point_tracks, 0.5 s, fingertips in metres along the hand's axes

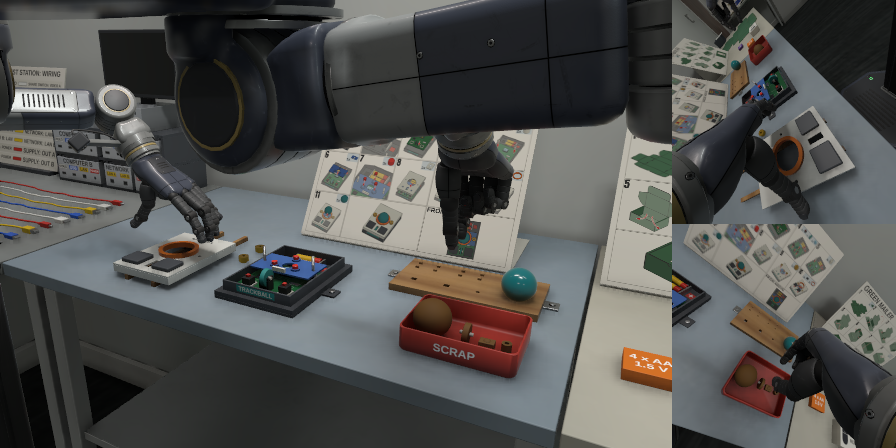R 151 12 684, -1 95 32, 48 -28 83, 12, tips 15 28 124, 15 66 126, 6 44 74, -10 40 66, -21 39 59. L -289 20 946, 0 95 31, -88 -15 44, 96, tips 15 33 110, 21 -126 110, 4 -127 112, -12 -127 108, -30 -122 87. Base. Camera 382, 0 -95 -32
0: (463.9, 136.4, 0.646)
1: (452.1, 236.1, 0.671)
2: (459.7, 228.6, 0.698)
3 thumb: (0.015, 0.028, 0.124)
4 index: (0.015, 0.066, 0.126)
5 middle: (0.006, 0.044, 0.074)
6 ring: (-0.010, 0.040, 0.066)
7 little: (-0.021, 0.039, 0.059)
10: (161.0, 166.6, 0.909)
11: (143.5, 229.7, 0.972)
12: (193.8, 240.2, 0.920)
13 thumb: (0.015, 0.033, 0.110)
14 index: (0.021, -0.126, 0.110)
15 middle: (0.004, -0.127, 0.112)
16 ring: (-0.012, -0.127, 0.108)
17 little: (-0.030, -0.122, 0.087)
base: (0.000, 0.000, 0.000)

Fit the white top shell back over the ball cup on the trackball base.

0: (464.0, 136.4, 0.646)
1: (452.1, 236.0, 0.671)
2: (459.6, 228.6, 0.698)
3 thumb: (0.015, 0.027, 0.124)
5 middle: (0.006, 0.043, 0.074)
10: (163.6, 190.9, 0.922)
11: (145.9, 251.2, 0.986)
12: (195.9, 263.1, 0.935)
13 thumb: (0.015, 0.025, 0.115)
14 index: (0.021, -0.116, 0.119)
15 middle: (0.004, -0.117, 0.119)
16 ring: (-0.012, -0.118, 0.115)
17 little: (-0.029, -0.113, 0.096)
